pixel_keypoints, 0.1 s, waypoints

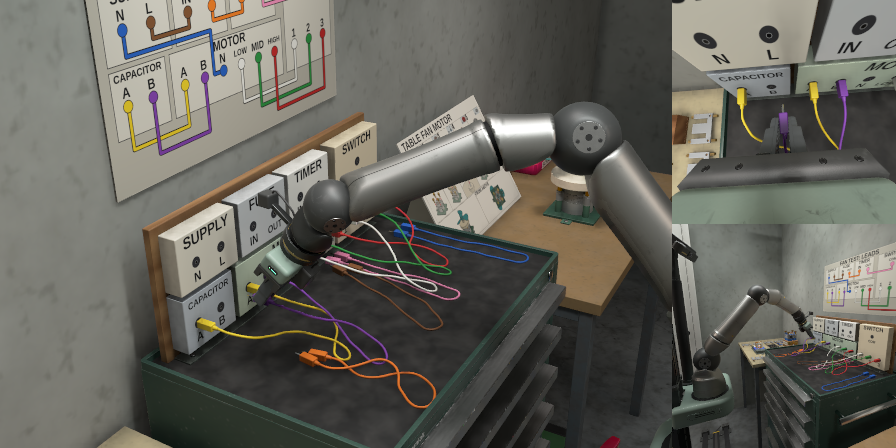R -113 112 1327, -47 62 63, 52 -38 76, 12. Camera 1732, -3 -90 -43

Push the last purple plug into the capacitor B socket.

R452547499415618502422610496
